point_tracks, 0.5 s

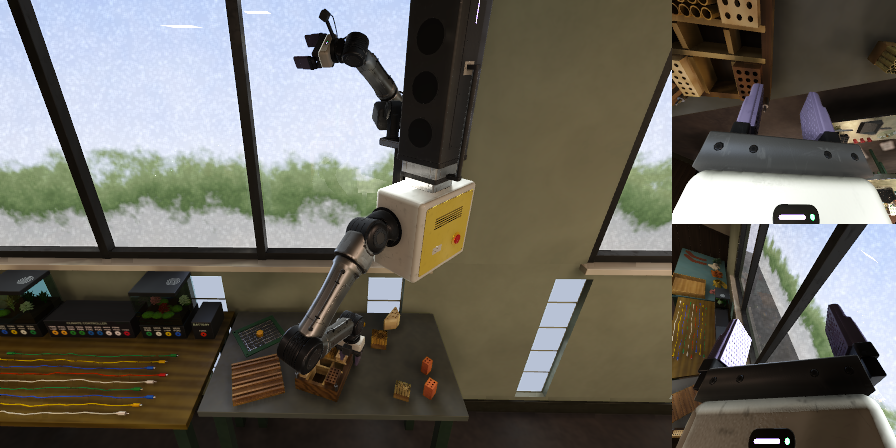R -101 -551 1064, -92 -15 35, 30 -86 41, 94. L 56 512 1279, 0 90 44, 91 19 -37, 48. Base. Camera 1189, 0 -90 -44
0: (338.2, 49.5, 1.022)
1: (297.2, 62.5, 1.040)
2: (309.2, 39.1, 1.087)
10: (350.2, 332.8, 1.226)
11: (357.7, 359.1, 1.267)
12: (341.4, 353.2, 1.292)
base: (0.000, 0.000, 0.000)

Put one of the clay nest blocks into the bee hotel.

0: (338.2, 49.5, 1.022)
1: (297.3, 62.5, 1.040)
2: (309.2, 39.1, 1.087)
10: (382.6, 329.5, 1.252)
11: (387.7, 355.7, 1.292)
12: (374.0, 349.3, 1.320)
